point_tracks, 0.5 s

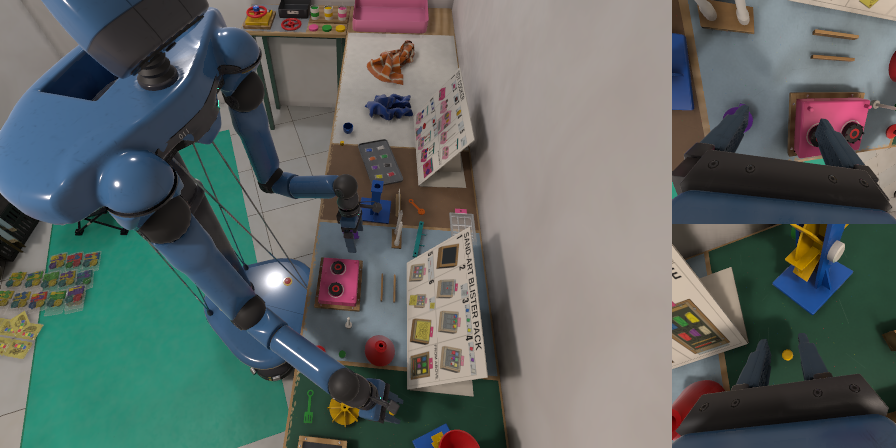R 163 511 1010, 64 54 54, -25 82 -52, 40. L 67 49 1262, 17 73 67, -26 69 -68, 94. Base. Camera 1191, -3 -55 -84
0: (368.3, 396.6, 0.946)
1: (396.1, 397.7, 1.026)
2: (392.4, 421.2, 0.995)
10: (349.4, 211.1, 1.182)
11: (350.6, 249.4, 1.223)
12: (358.2, 225.8, 1.300)
base: (0.000, 0.000, 0.000)

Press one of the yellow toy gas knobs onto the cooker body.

0: (367.4, 398.9, 0.978)
1: (394.4, 399.5, 1.059)
2: (390.9, 422.4, 1.028)
10: (349.3, 211.1, 1.182)
11: (350.6, 249.4, 1.223)
12: (358.2, 225.7, 1.300)
